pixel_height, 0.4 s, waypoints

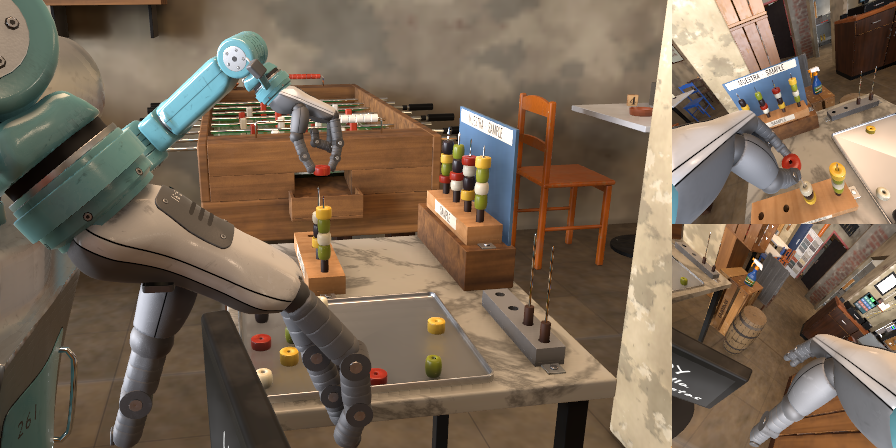R -56 216 319, 0 100 0, 100 0 9, 96, tips 15 -12 123, 21 106 124, 4 106 125. L -25 252 1096, 13 92 -36, -94 0 -33, 11, tips 15 -28 124, 15 -62 125, 6 -45 63. Base. Camera 447, 0 31 95, 100 1 0

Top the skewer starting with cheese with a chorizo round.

R236419231 L316163193500500500489t502481494i503517493m500500500 B500500500
